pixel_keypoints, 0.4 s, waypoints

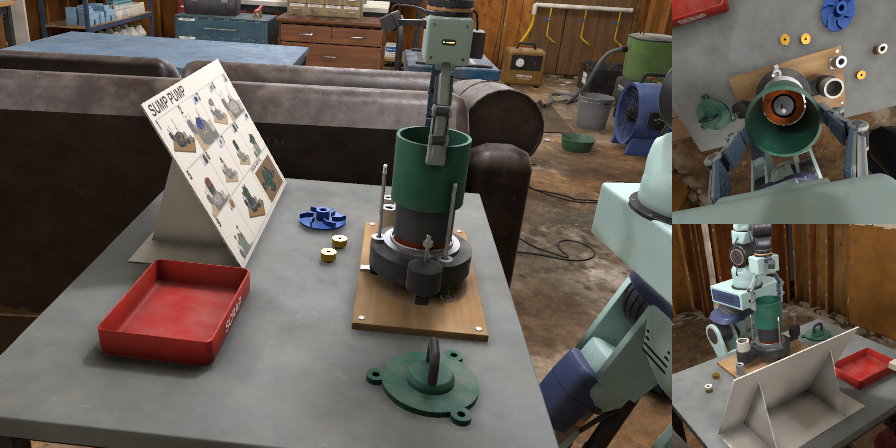R 144 -119 936, -5 91 41, 9 -40 91, 109. Base. Camera 481, 5 -91 -40

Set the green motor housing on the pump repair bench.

R608180467600325472596298465 B500500500
